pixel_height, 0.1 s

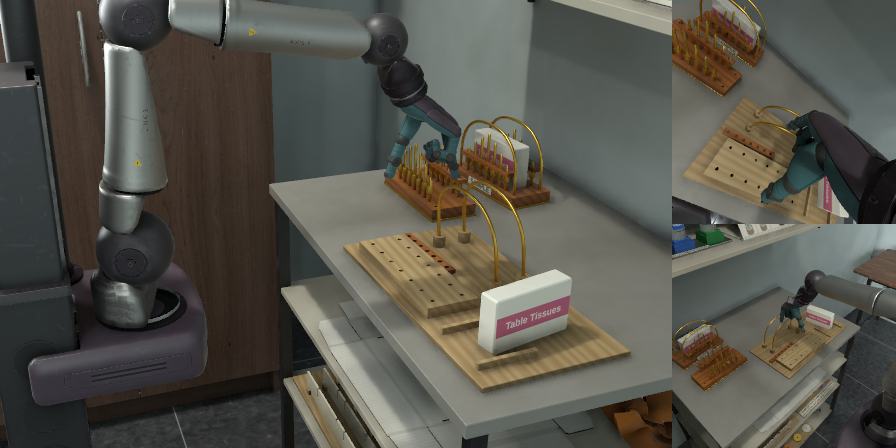R 141 495 1320, -13 99 -6, 93 14 33, 71, tips 15 -12 123, 15 105 124, 6 43 74, -10 40 66, -21 40 59. Base. Camera 668, 0 41 91, 100 0 0

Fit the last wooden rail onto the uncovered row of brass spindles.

R415192153500501504500t500500500i500500500m500500500r500500500l500500499
